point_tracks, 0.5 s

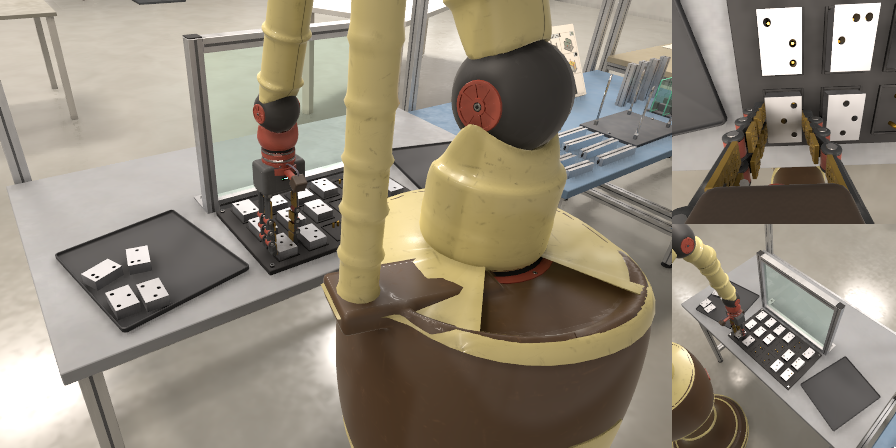R -113 29 1075, -3 85 53, 83 -28 49, 41. Base. Camera 648, 4 -84 -54
0: (278.6, 185.9, 1.011)
1: (267.2, 241.5, 1.060)
2: (293.1, 232.8, 1.090)
base: (0.000, 0.000, 0.000)

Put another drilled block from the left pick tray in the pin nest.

0: (278.3, 187.1, 1.013)
1: (264.6, 243.3, 1.059)
2: (295.2, 233.1, 1.094)
